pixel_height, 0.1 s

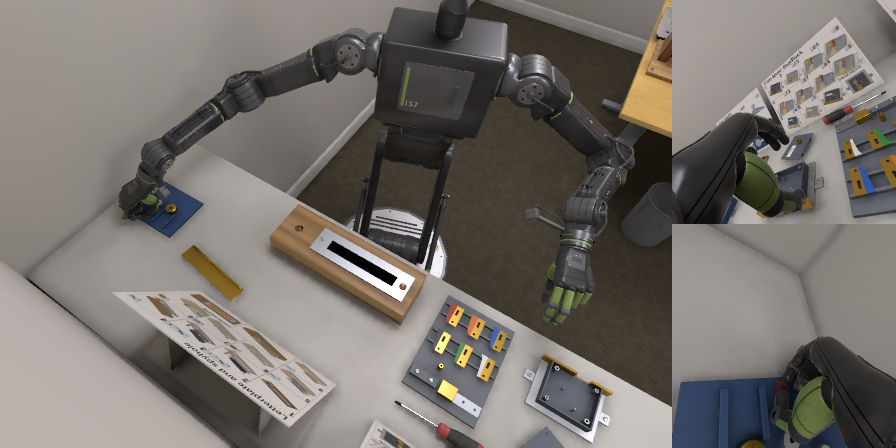R -524 1003 698, 0 100 1, -91 0 -42, 4, tips 18 33 107, 18 60 108, 7 43 74, -10 40 66, -21 39 59. L 486 851 365, -15 87 -48, 29 50 82, 60, tips 15 -9 124, 23 -85 126, 6 -85 125, -10 -40 66, -22 -39 59. Base. Camera 1007, 2 83 56, 100 -3 0

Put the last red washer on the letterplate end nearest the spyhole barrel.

R145216002500500500496t500503498i500497499m500500497r500500497l501500498 L547307156500500500499t500500500i500500500r500500500l500500500 B500500500
